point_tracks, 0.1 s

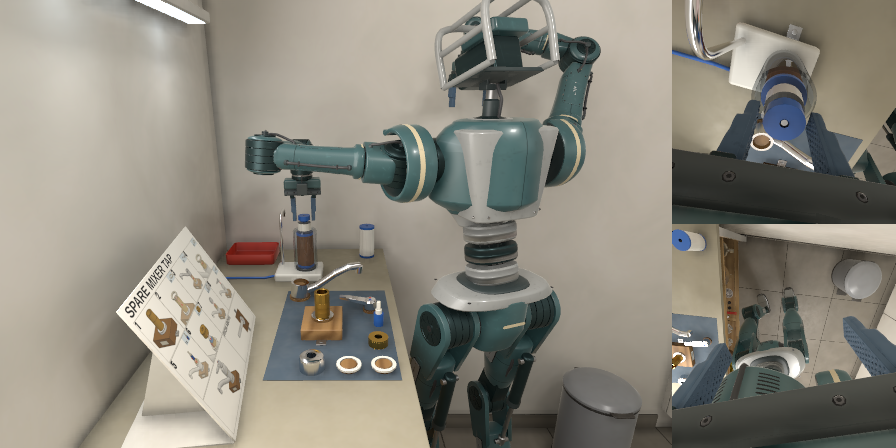R 411 -375 1295, 2 95 30, 95 -11 30, 110. L -100 -23 1311, 2 96 29, 100 -4 3, 47. Base. Camera 570, -2 -95 -30
0: (471.0, 60.2, 1.259)
1: (449.8, 102.3, 1.276)
2: (485.6, 101.2, 1.315)
10: (301.2, 177.7, 1.276)
11: (313.7, 215.2, 1.312)
12: (292.4, 216.0, 1.310)
base: (0.000, 0.000, 0.000)

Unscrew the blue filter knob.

0: (471.0, 60.1, 1.259)
1: (449.8, 102.2, 1.276)
2: (485.6, 101.1, 1.315)
10: (301.3, 177.7, 1.276)
11: (313.7, 215.5, 1.309)
12: (292.5, 215.7, 1.313)
